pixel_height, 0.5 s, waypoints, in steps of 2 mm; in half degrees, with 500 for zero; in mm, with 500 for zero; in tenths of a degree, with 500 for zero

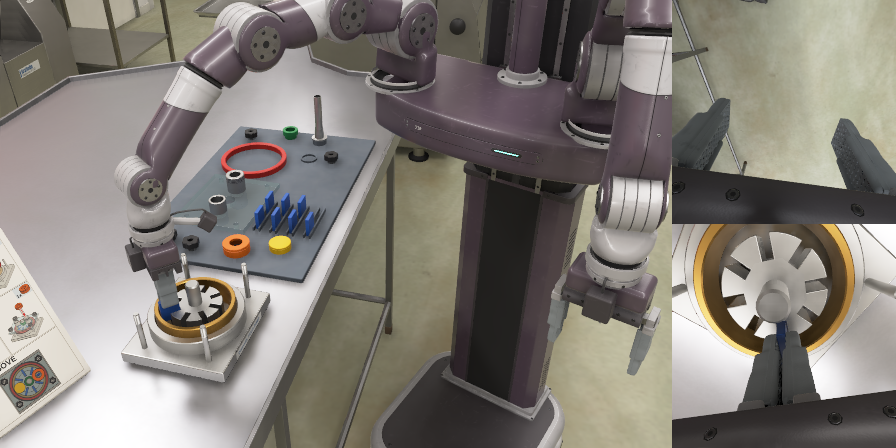R -308 724 859, 1 100 -2, 48 -2 -88, 7. L 318 637 634, 0 100 0, 80 0 -60, 94. Base. Camera 1630, -2 56 83, 100 3 0

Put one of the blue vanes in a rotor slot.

R169302446500500500493 L594344496500500500500 B500500500
